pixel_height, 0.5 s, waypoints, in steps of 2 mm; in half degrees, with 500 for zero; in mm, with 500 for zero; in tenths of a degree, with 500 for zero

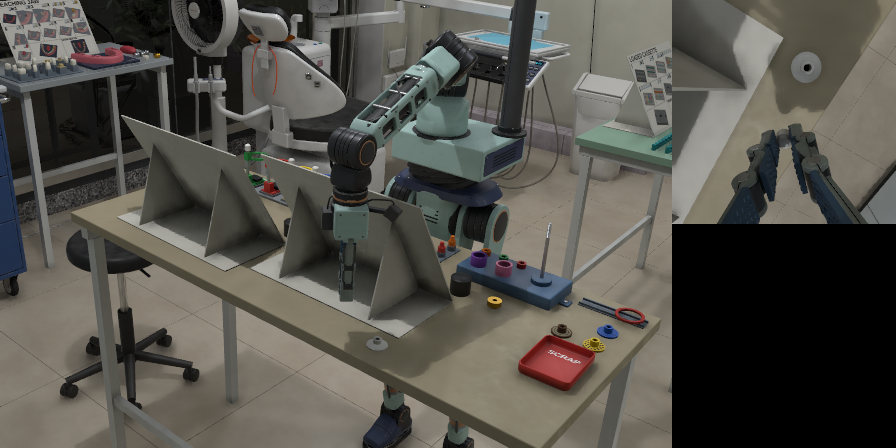R 38 716 1280, -1 100 0, 8 0 -100, 14. Base. Camera 1676, 1 41 91, 100 -3 0

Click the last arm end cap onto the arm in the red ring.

R338200558500493499493
